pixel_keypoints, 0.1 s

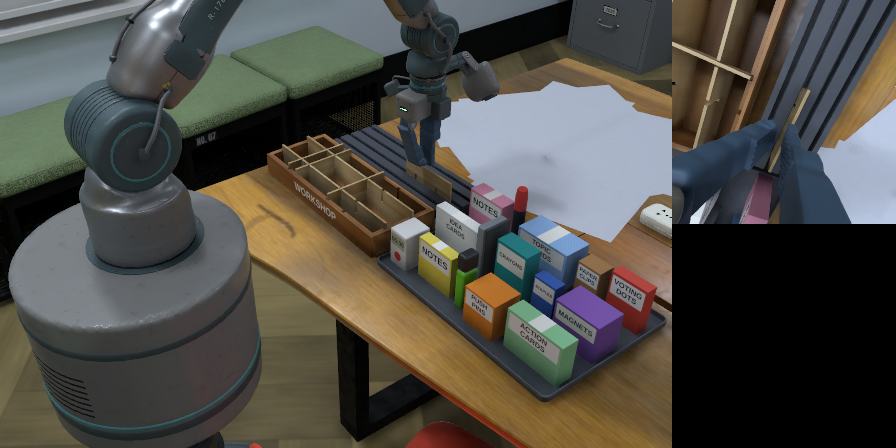R 168 -124 1394, 4 81 58, 75 -40 52, 10. Base. Camera 1556, -3 -81 -58

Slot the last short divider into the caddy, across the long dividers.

R594317504587406504599399503 B500500500
